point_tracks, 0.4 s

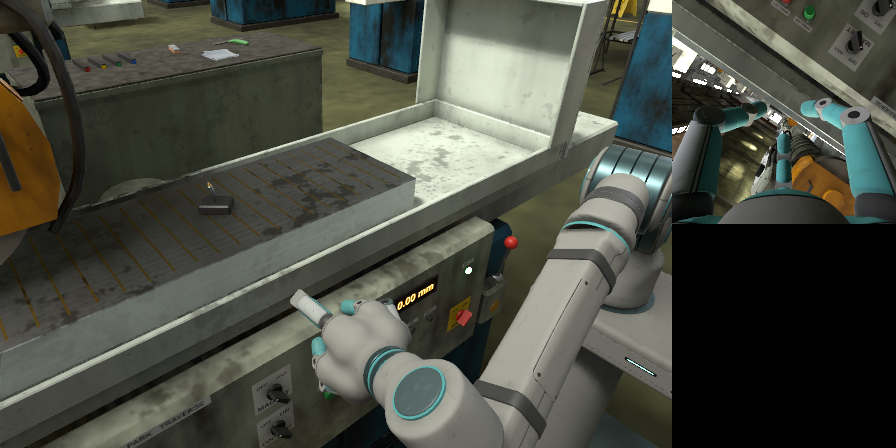R -14 135 693, -38 -13 92, -88 35 -32, 55, tips 0 -37 179, 33 19 179, -32 19 179. Camera 1584, 0 -84 -54
0: (361.6, 349.7, 0.584)
1: (348.2, 307.9, 0.705)
2: (301.0, 330.0, 0.681)
3: (0.000, -0.037, 0.179)
4: (0.033, 0.019, 0.179)
5: (-0.032, 0.019, 0.179)

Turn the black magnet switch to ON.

0: (369.4, 403.9, 0.611)
1: (344.3, 341.4, 0.722)
2: (304.3, 375.0, 0.702)
4: (0.032, 0.019, 0.179)
5: (-0.033, 0.018, 0.179)
